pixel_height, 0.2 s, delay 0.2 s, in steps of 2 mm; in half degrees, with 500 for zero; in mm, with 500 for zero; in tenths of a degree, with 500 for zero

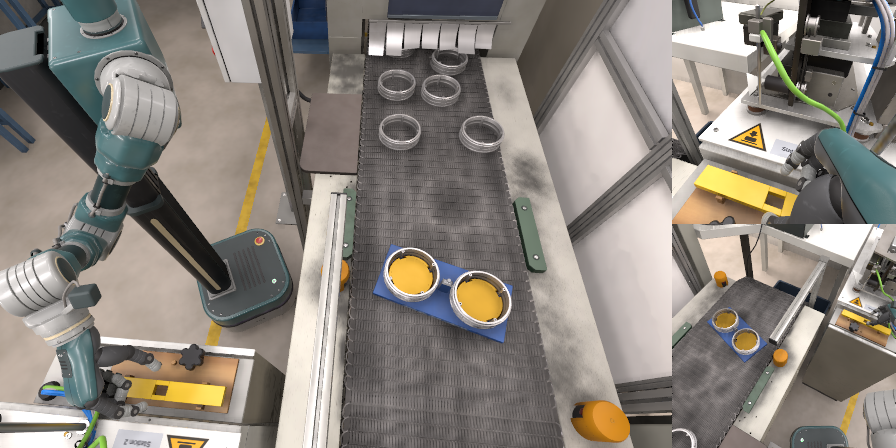R -323 593 54, 51 86 -5, -10 1 -99, 27, tips 15 18 124, 15 76 125, 6 43 74, -10 40 66, -22 39 59. Base. Camera 1660, -2 86 51, 100 3 0

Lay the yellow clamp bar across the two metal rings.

R150386527499497500501t500500500i500500500m500500501r499500500l500500500
